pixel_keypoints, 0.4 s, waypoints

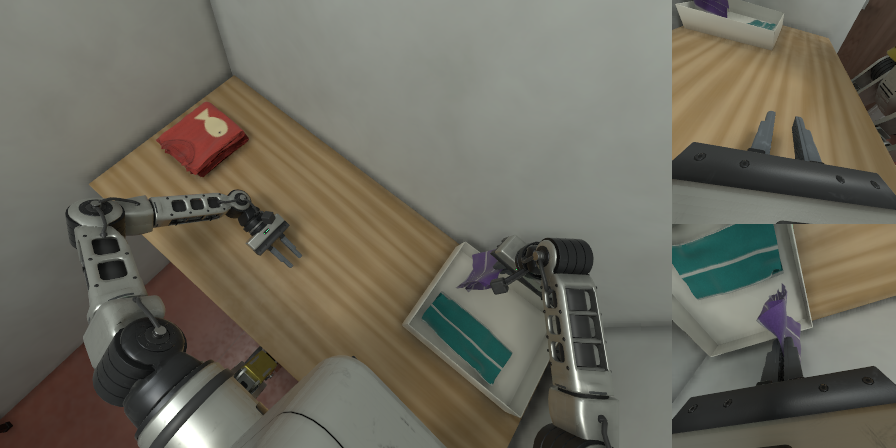R 379 99 691, 6 22 97, -71 -68 19, 3. L -118 96 828, 67 71 24, -64 71 -31, 25. Base. Camera 1653, 8 -34 -94

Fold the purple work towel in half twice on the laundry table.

R687560525664573520654560521 L425505500451560500462541500 B500500500
